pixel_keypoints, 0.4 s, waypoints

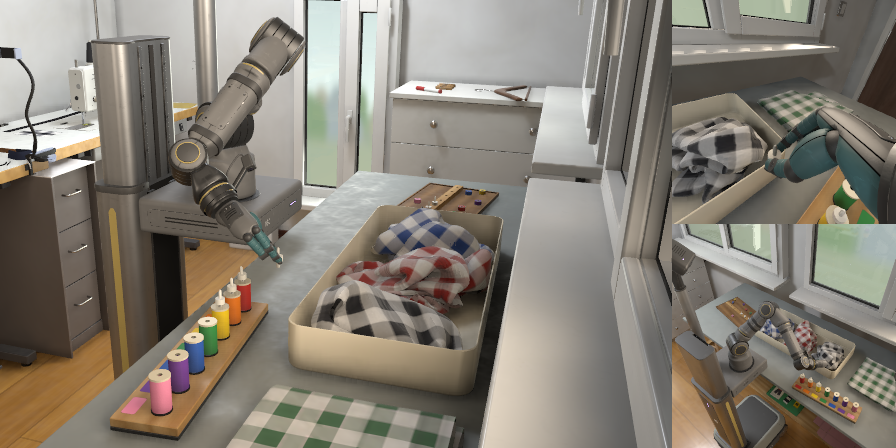R -100 53 1136, 60 70 39, 23 32 -92, 6, tips 14 26 105, 13 50 106, 6 38 55. Base. Camera 580, 2 -95 -32

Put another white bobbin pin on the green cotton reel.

R329496476381579452377586456t500506499i501493497m500500500 B500499500
